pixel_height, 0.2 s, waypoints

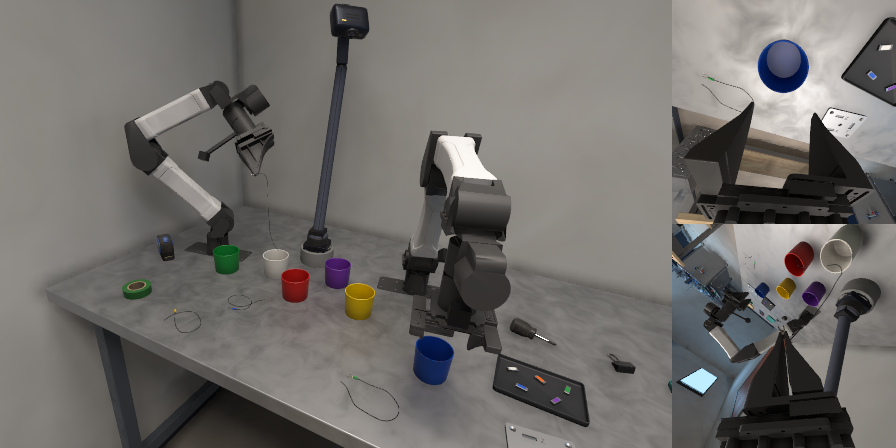R -197 225 897, 61 62 -50, -9 68 73, 3. L 210 393 487, -1 100 -3, 96 1 -27, 75. Camera 507, 2 37 93, 100 -6 0

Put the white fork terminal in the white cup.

R254177265500504500497 L444337114
